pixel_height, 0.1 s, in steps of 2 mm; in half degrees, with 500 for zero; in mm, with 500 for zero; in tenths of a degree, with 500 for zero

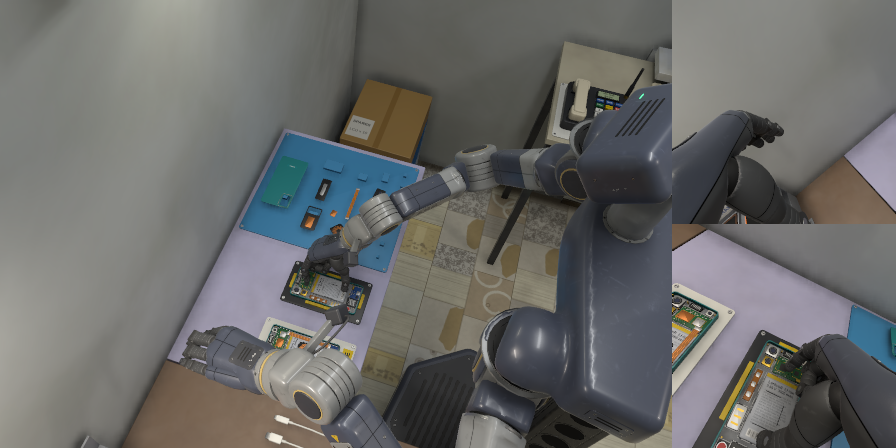R 22 1180 616, 4 95 -30, -94 14 31, 49, tips 15 3 124, 14 91 126, 6 43 74, -10 40 66, -22 39 59. L -121 873 319, -22 97 12, 85 26 -46, 96, tips 15 12 123, 21 -106 124, 4 -106 125, -12 -107 122, -28 -104 102. Base. Camera 2029, 3 84 55, 100 -4 0

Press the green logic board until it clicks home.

R325276430500494498491t501507493i501489485m500500500r500500499l500500500 L233360579500500500500 B500500500
